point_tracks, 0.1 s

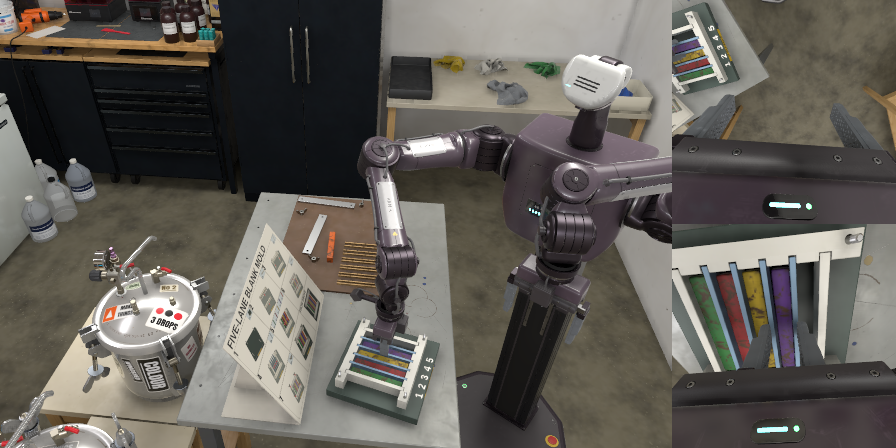R 128 307 1363, 0 78 63, 37 -58 73, 29. L 374 177 993, 1 78 62, 76 40 -51, 110. Base. Camera 1162, -1 -78 -62
0: (388.4, 312.1, 1.288)
1: (382.6, 351.4, 1.345)
2: (388.4, 337.0, 1.381)
10: (553.6, 271.5, 0.918)
11: (572.2, 336.6, 0.959)
12: (505.2, 301.8, 1.026)
base: (0.000, 0.000, 0.000)

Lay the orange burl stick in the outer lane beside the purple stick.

0: (388.7, 310.5, 1.285)
1: (382.9, 350.0, 1.343)
2: (388.6, 335.6, 1.378)
10: (553.7, 271.5, 0.918)
11: (572.3, 336.6, 0.959)
12: (505.3, 301.8, 1.026)
